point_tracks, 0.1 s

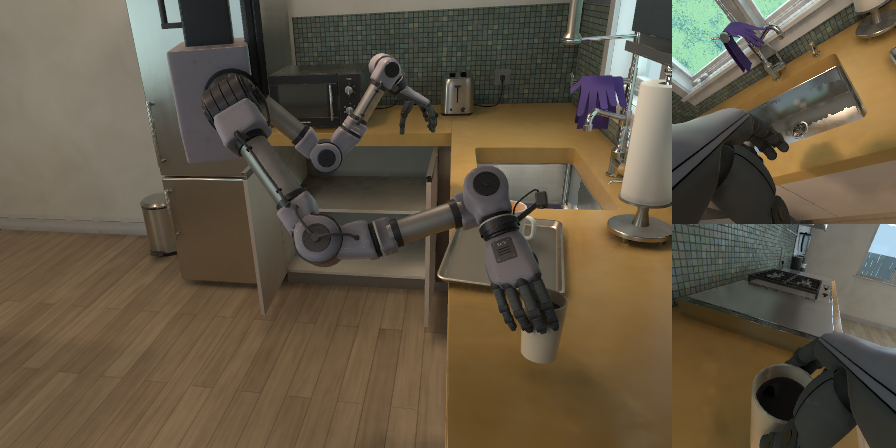R 336 142 836, 44 87 22, -21 34 -92, 56, tips 14 14 124, 24 84 126, 5 85 125, -14 78 121, -35 79 110. L 257 -300 1626, 6 91 41, -99 12 -12, 82, tips 15 2 124, 25 -95 126, 5 -96 125, -15 -96 122, -38 -95 107. Base. Camera 1528, -6 -91 -41
0: (515.0, 247.2, 0.810)
1: (538.8, 299.8, 0.871)
2: (546.1, 322.9, 0.801)
3: (0.014, 0.014, 0.124)
4: (0.024, 0.084, 0.126)
5: (0.005, 0.085, 0.125)
6: (-0.014, 0.078, 0.121)
7: (-0.035, 0.079, 0.110)
10: (416.7, 89.2, 1.577)
11: (400.6, 129.4, 1.620)
12: (432.0, 126.4, 1.633)
13: (0.015, 0.002, 0.124)
14: (0.025, -0.095, 0.126)
15: (0.005, -0.096, 0.125)
16: (-0.015, -0.096, 0.122)
17: (-0.038, -0.095, 0.107)
base: (0.000, 0.000, 0.000)

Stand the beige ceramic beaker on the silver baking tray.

0: (510.3, 234.5, 0.849)
1: (533.6, 287.3, 0.904)
2: (539.5, 304.1, 0.848)
3: (0.020, 0.046, 0.117)
4: (0.022, 0.063, 0.123)
5: (0.005, 0.073, 0.123)
7: (-0.034, 0.078, 0.110)
10: (416.9, 89.1, 1.577)
11: (403.7, 129.1, 1.621)
12: (429.3, 126.6, 1.631)
13: (0.015, -0.009, 0.124)
14: (0.024, -0.085, 0.126)
15: (0.005, -0.086, 0.125)
16: (-0.014, -0.086, 0.122)
17: (-0.037, -0.089, 0.110)
